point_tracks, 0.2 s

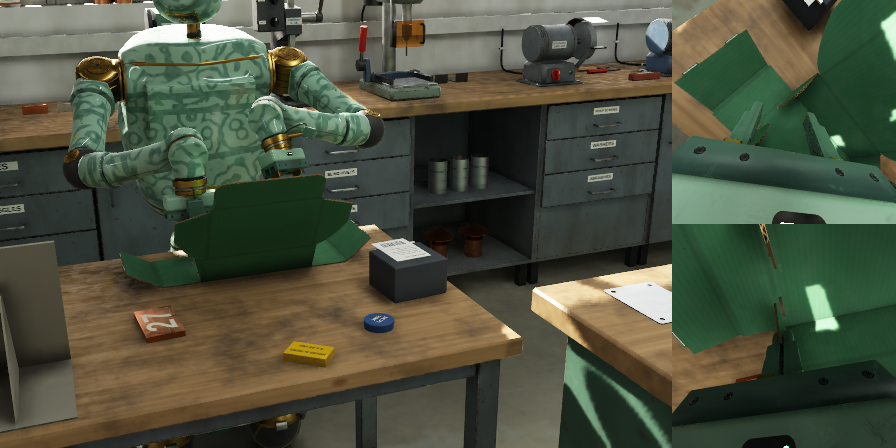R -288 55 1662, 7 97 21, 94 -14 32, 2. L -84 -47 1773, 34 93 -11, -58 12 -81, 56. Base. Camera 644, -2 -95 -32
0: (190.1, 192.7, 1.636)
1: (190.9, 250.4, 1.659)
2: (201.5, 248.8, 1.666)
10: (278.8, 151.6, 1.786)
11: (286.3, 203.4, 1.742)
12: (307.6, 200.0, 1.803)
base: (0.000, 0.000, 0.000)

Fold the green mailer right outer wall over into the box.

0: (187.3, 192.7, 1.668)
1: (190.6, 250.5, 1.670)
2: (200.1, 249.1, 1.676)
10: (279.3, 147.2, 1.775)
11: (288.8, 200.8, 1.741)
12: (303.8, 196.7, 1.813)
